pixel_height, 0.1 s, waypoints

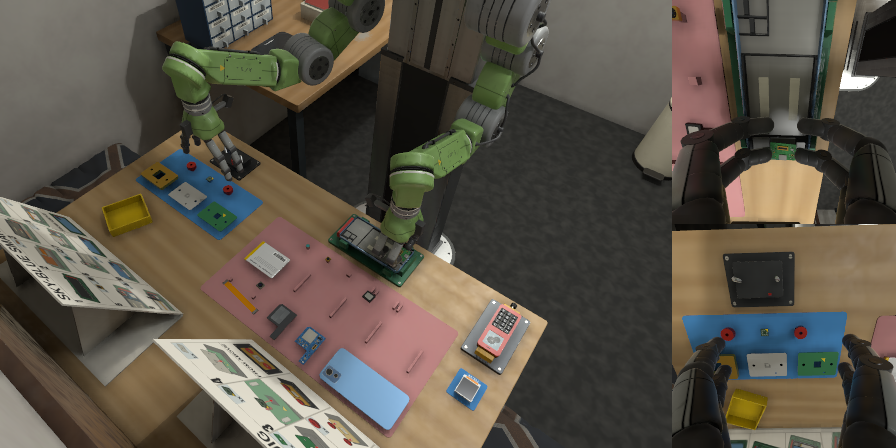R -289 783 817, 0 100 0, 79 0 -61, 126, tips 18 -74 147, 18 74 147, -18 74 147, -18 -74 147. L 148 861 602, 0 100 0, 61 0 79, 22, tips 18 20 130, 18 -18 130, -18 -20 130, -18 20 130. Base. Camera 889, 1 79 62, 100 -1 0

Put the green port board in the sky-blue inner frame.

R211157106500500500500i500500500m500500500 L395251024500501500501t500500500i500500500m500502499r500499500 B500500500
